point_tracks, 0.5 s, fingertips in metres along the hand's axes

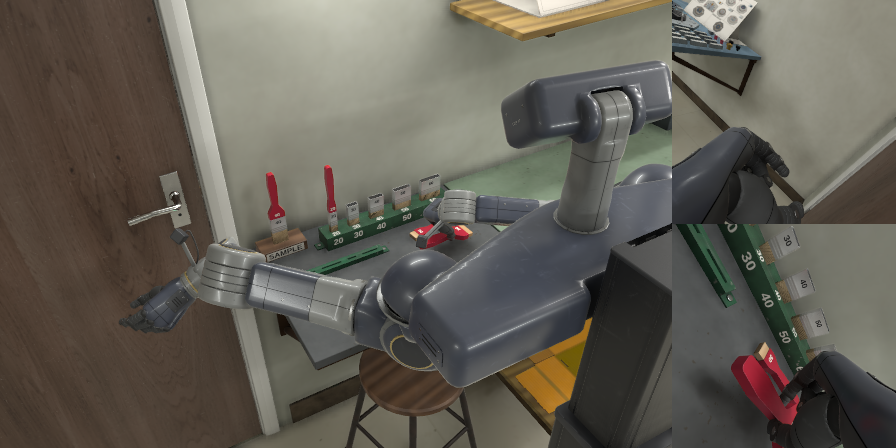R 274 23 1445, 42 52 75, -53 -53 66, 6, tips 15 31 124, 16 61 125, 7 44 70, -9 40 62, -21 39 55. L -427 184 1205, -83 26 49, 24 -63 74, 18, tips 15 -24 125, 16 -70 126, 6 -44 74, -10 -40 66, -21 -39 59. Base. Camera 959, -7 -80 -60
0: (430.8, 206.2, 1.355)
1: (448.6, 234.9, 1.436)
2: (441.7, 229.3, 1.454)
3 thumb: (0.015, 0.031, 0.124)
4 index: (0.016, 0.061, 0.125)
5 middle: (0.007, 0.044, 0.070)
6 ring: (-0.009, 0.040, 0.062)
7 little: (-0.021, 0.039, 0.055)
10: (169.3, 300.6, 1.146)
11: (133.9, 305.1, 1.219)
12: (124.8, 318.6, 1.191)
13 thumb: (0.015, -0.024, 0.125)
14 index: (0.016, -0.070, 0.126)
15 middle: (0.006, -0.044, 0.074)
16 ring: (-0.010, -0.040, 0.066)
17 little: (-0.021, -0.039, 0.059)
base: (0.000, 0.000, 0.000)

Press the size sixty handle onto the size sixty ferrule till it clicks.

0: (440.7, 184.6, 1.335)
1: (446.7, 217.5, 1.424)
2: (443.4, 211.6, 1.437)
3 thumb: (0.015, 0.038, 0.122)
4 index: (0.016, 0.055, 0.123)
5 middle: (0.007, 0.045, 0.066)
6 ring: (-0.010, 0.041, 0.059)
7 little: (-0.021, 0.040, 0.054)
10: (169.4, 300.5, 1.146)
11: (133.9, 305.0, 1.219)
12: (124.9, 318.5, 1.191)
13 thumb: (0.016, -0.024, 0.125)
14 index: (0.015, -0.069, 0.126)
16 ring: (-0.010, -0.040, 0.065)
